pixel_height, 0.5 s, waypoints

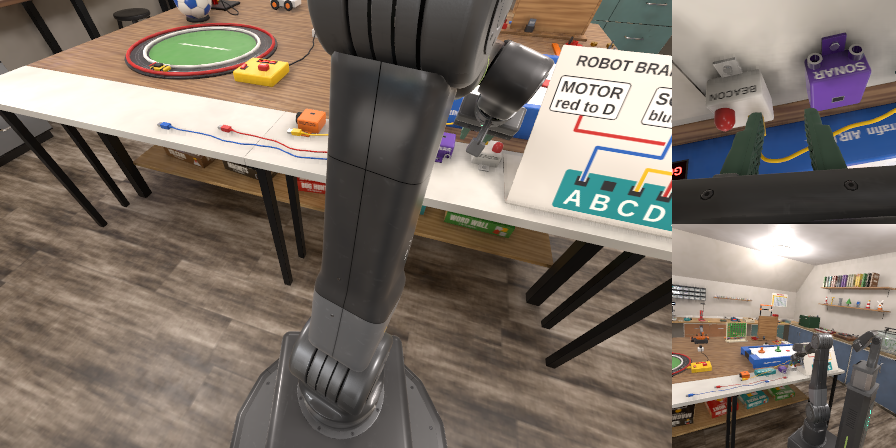R 309 371 593, 17 80 57, -91 -9 40, 33. Base. Camera 457, 0 75 67, 100 0 0

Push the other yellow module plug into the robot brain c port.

R414131089474534545500 B500500500
